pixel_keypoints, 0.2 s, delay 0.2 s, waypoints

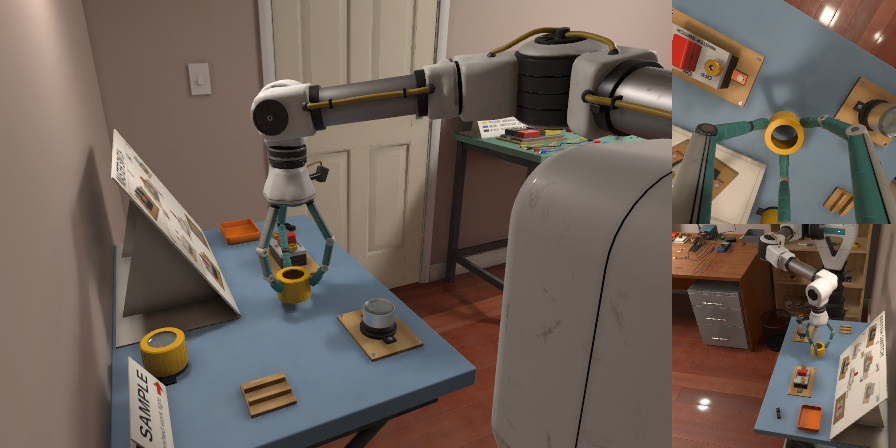R -74 94 782, 1 93 37, 36 34 -87, 53, tips 0 -32 199, 29 17 199, -29 17 199. Base. Camera 427, -1 -93 -37

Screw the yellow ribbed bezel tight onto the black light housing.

R476429424470525422486546436t500510498i486492496m514492497 B499500500
